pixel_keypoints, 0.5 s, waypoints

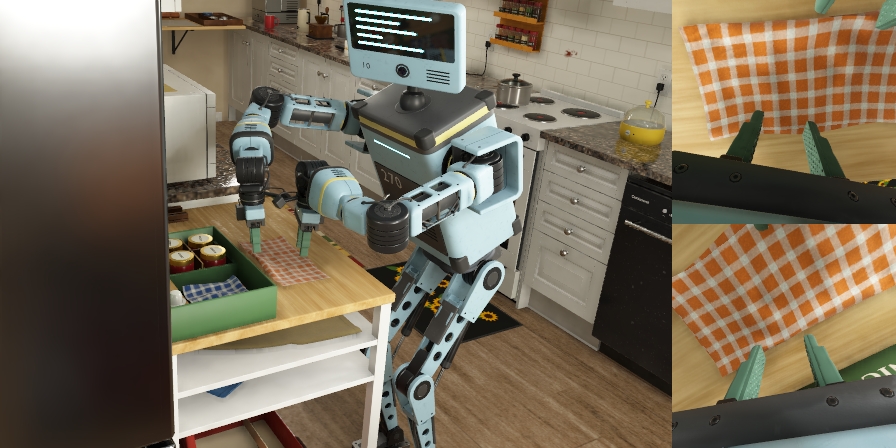R -215 53 1911, 2 91 40, 22 39 -89, 46. L -90 62 1905, -14 92 37, -20 -40 90, 46. Base. Camera 848, 6 -92 -39

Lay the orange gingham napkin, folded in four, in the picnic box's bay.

R423475487421528489432545488 L469465519459519518470535518 B500500500
